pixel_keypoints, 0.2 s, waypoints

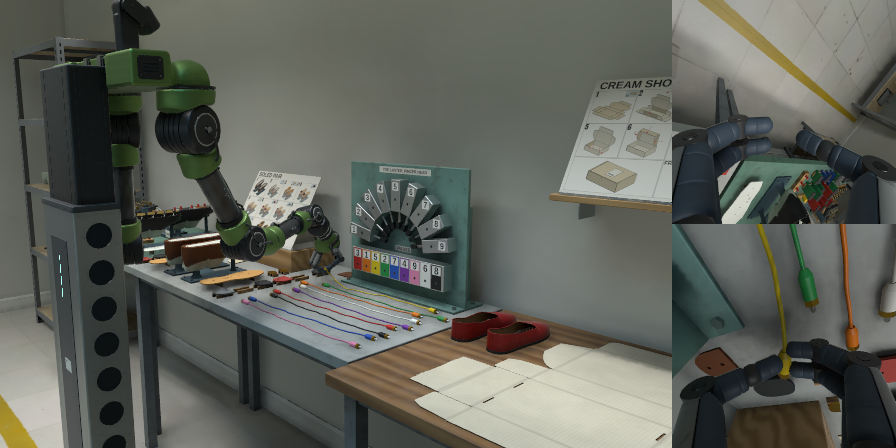R -34 168 2151, -4 91 41, -89 15 -42, 4, tips 0 -10 125, 12 10 131, -12 11 131. L -912 40 2315, -39 83 40, -84 -50 21, 23, tips 0 20 130, 12 -19 130, -12 -19 130. Base. Camera 564, -1 -99 -17

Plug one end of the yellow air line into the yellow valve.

R487523486492569487488569490t500516490i500485490m500484489 L265474500252509500263520499t500500500i500500500m500500500 B500500500
